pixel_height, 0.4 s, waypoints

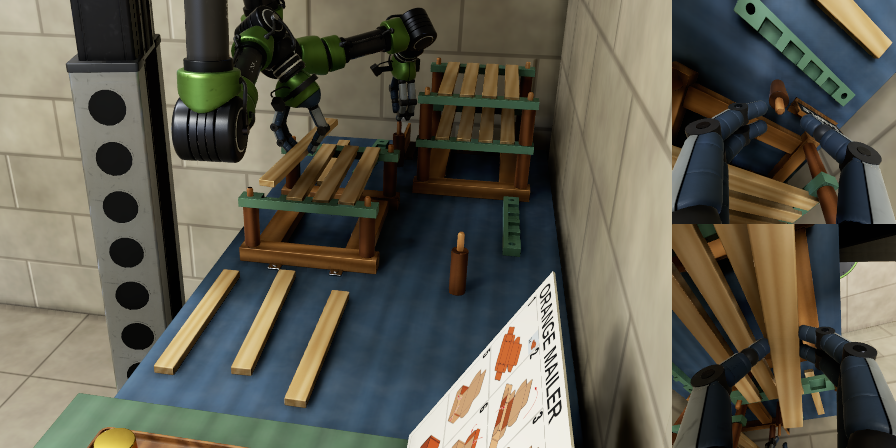R -70 494 1422, 4 100 9, -92 0 38, 26, tips 0 -22 145, 12 22 146, -12 22 146. L 160 543 1826, -3 100 7, -28 -8 96, 35, tips 0 26 145, 12 -26 146, -12 -25 146. Base. Camera 688, 0 43 91, 100 0 0

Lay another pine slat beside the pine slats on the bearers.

R290155160490479505485t500516494i500488496m500487496 L399110144500500500501t500499500i500500500m500500500 B500500500
